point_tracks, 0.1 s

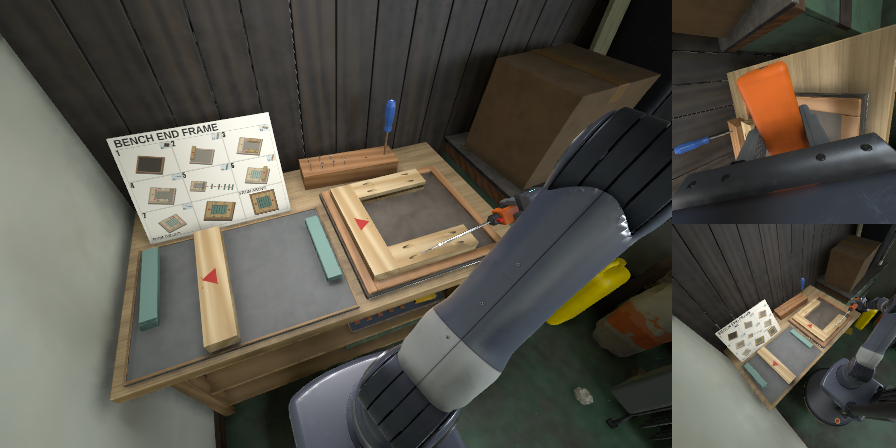R 459 -35 767, -7 -9 99, 41 90 11, 42. Base. Head -20 49. Camera 680, 0 -66 -75
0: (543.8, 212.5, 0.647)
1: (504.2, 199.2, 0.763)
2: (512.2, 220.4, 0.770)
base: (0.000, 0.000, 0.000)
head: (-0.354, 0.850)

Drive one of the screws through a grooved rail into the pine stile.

0: (544.1, 212.4, 0.647)
1: (505.0, 200.8, 0.763)
2: (511.8, 218.6, 0.769)
head: (-0.352, 0.848)
